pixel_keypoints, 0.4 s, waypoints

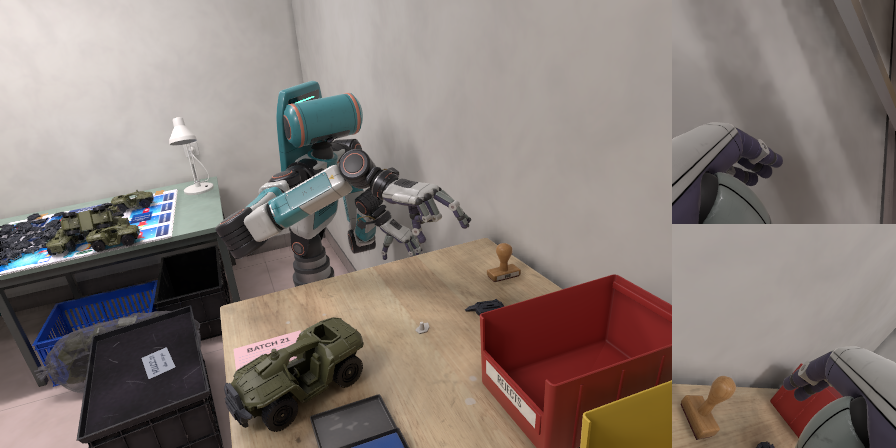R 217 11 920, 49 87 5, 60 -30 -74, 93, tips 15 -10 122, 24 103 119, 6 105 123, -9 32 79, -18 32 71. L 217 116 1504, 13 90 41, -87 -10 49, 93, tips 15 10 122, 21 -103 119, 4 -105 123, -13 -106 119, -28 -102 98. Camera 1403, -12 -90 -41

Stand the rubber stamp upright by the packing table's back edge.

R597427496606515493647492501t500510500i500492503m500490500r500500500l500500501 L561502500548547500579554500
